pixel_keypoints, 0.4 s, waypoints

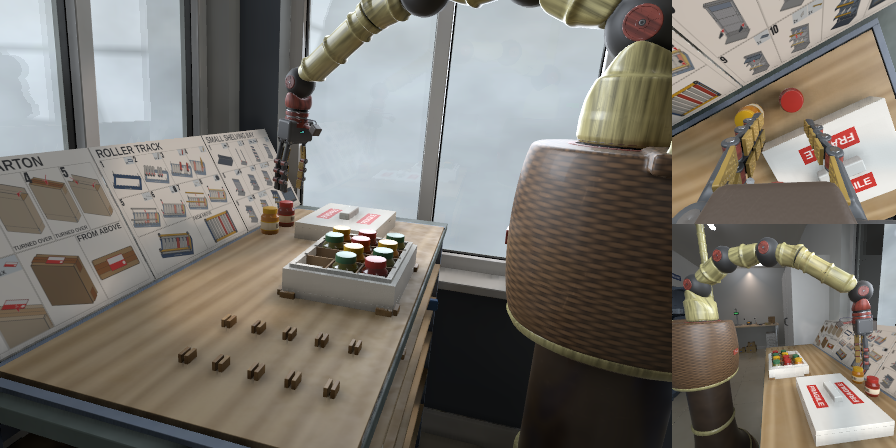R -130 -118 1388, -13 94 31, 67 -15 72, 60. Base. Camera 395, 6 -97 -26

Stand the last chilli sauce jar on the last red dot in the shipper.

R456383525441445526461441525
